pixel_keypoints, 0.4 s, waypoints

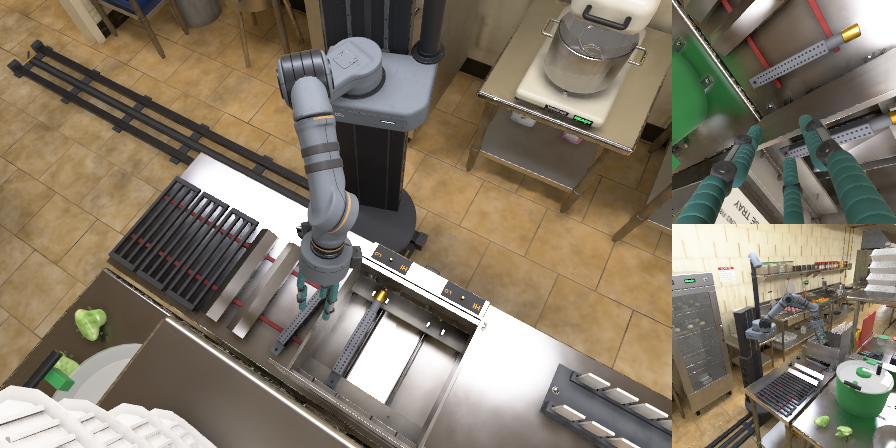R -41 176 997, -12 68 73, 38 -65 66, 50. Base. Camera 2072, -8 -44 -89

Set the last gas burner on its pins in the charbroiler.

R469559601459631571458599576 B500500500
